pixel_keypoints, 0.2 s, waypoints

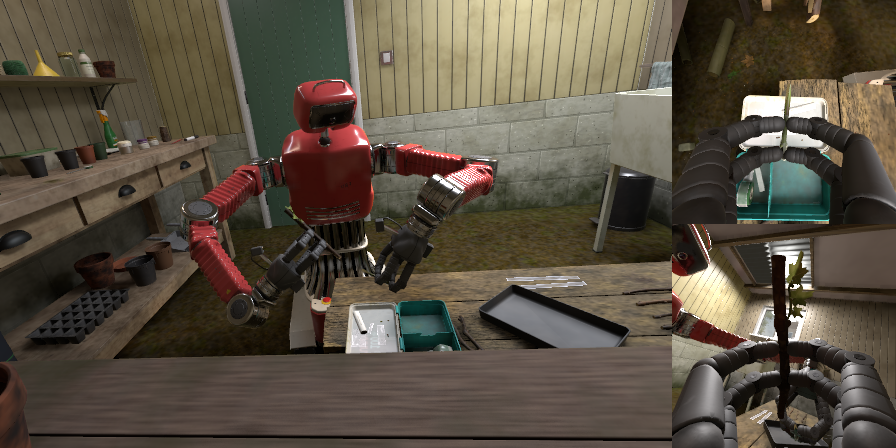R -38 23 780, 68 -74 4, 12 5 -99, 6, tips 18 -11 129, 18 10 130, -18 11 130, -18 -10 130. L 107 135 786, -45 81 38, 8 -38 92, 0, tips 18 9 130, 18 -7 130, -18 -9 131, -18 8 130. Camera 594, -11 -92 -37

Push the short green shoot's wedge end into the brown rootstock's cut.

R454560501489501497490502506t500504498i500492495m500493496r500507496 L581512503544561500544566508t500498499i500503498m500506496r500495497
